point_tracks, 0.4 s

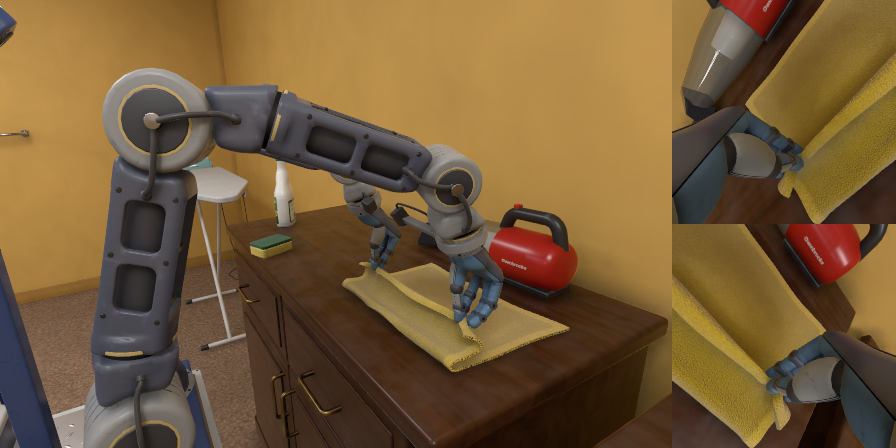R 184 132 569, -19 97 16, 88 9 47, 0, tips 11 36 104, 18 43 106, 3 44 105, -11 38 102. L 84 80 771, -19 97 16, -88 -10 -47, 0, tips 12 -34 105, 19 -43 106, 3 -42 105, -11 -38 102. Camera 348, -5 -96 -28
0: (481.4, 234.3, 0.550)
1: (456.2, 313.6, 0.565)
2: (466.1, 313.4, 0.574)
3: (0.011, 0.036, 0.104)
4: (0.018, 0.043, 0.106)
5: (0.003, 0.044, 0.105)
6: (-0.011, 0.038, 0.102)
10: (390.4, 204.2, 0.751)
11: (373.3, 263.2, 0.766)
12: (381.6, 263.7, 0.775)
13: (0.012, -0.034, 0.105)
14: (0.019, -0.043, 0.106)
15: (0.003, -0.042, 0.105)
16: (-0.011, -0.038, 0.102)

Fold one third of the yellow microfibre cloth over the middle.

0: (489.8, 249.2, 0.564)
1: (463.6, 326.2, 0.577)
2: (473.1, 326.1, 0.586)
3: (0.019, 0.076, 0.074)
4: (0.015, 0.016, 0.089)
5: (0.004, 0.032, 0.097)
10: (398.2, 215.5, 0.766)
11: (379.9, 273.0, 0.778)
12: (388.0, 273.6, 0.788)
13: (0.020, -0.078, 0.074)
14: (0.014, -0.014, 0.088)
15: (0.005, -0.029, 0.098)
16: (-0.011, -0.039, 0.103)
